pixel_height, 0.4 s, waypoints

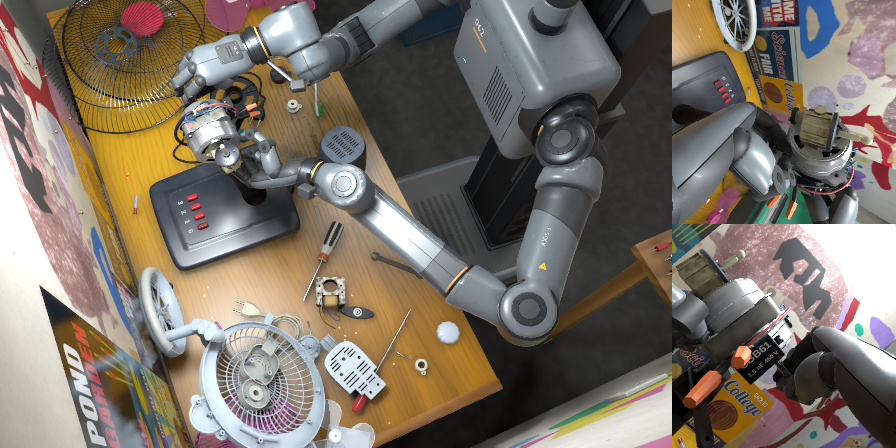R -220 993 639, -63 77 -11, -65 -61 -45, 0, tips 15 44 121, 24 50 124, 6 49 121, -14 43 56. L -137 1013 571, -66 -32 68, 59 -78 21, 0, tips 18 -33 108, 25 -54 109, 6 -45 64, -13 -42 57. Base. Camera 1384, 3 93 38, 100 -4 0

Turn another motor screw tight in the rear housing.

R188096393500500500501t506528484i499482491m500491495r500499500 L235136373530490464506t500502500i501490500m500501509r500502508 B500500500
